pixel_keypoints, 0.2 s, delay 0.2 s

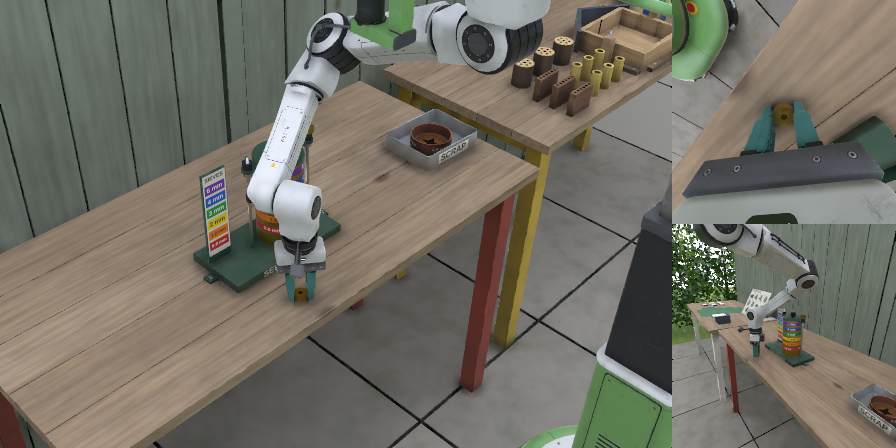R -72 138 1746, -1 79 62, -99 8 -13, 29. Base. Camera 1201, 1 -79 -62

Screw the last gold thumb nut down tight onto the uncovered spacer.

R462521494472588495454592494 B500500500
